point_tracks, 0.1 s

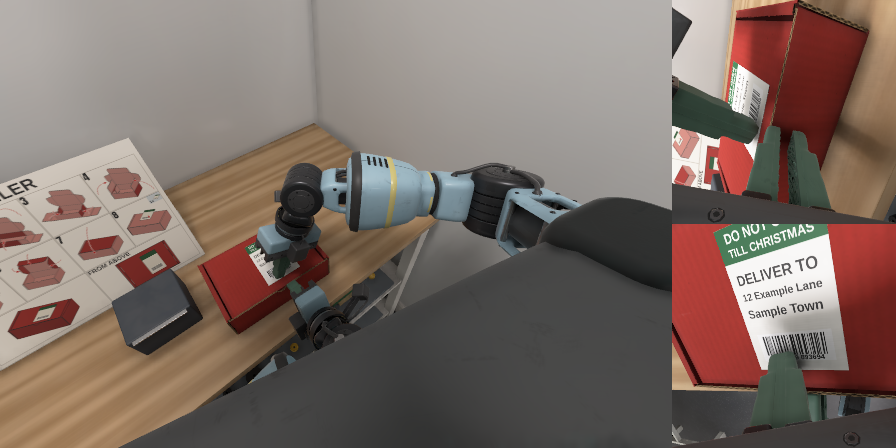R -119 98 592, -31 74 59, 75 -19 64, 0. L -84 136 587, -52 -28 81, 28 84 47, 9. Base. Head -25 52. Camera 614, 0 -62 -79
0: (290.9, 228.0, 0.522)
1: (273.8, 271.6, 0.586)
2: (282.2, 268.8, 0.599)
10: (322.0, 321.4, 0.490)
11: (296.6, 293.9, 0.594)
12: (291.7, 283.6, 0.580)
base: (0.000, 0.000, 0.000)
head: (-0.438, 0.906)

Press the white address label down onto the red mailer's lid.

0: (290.5, 228.8, 0.523)
1: (273.9, 272.7, 0.586)
2: (282.3, 269.9, 0.599)
10: (321.2, 321.0, 0.491)
11: (296.1, 293.8, 0.596)
12: (291.2, 283.4, 0.582)
head: (-0.436, 0.906)
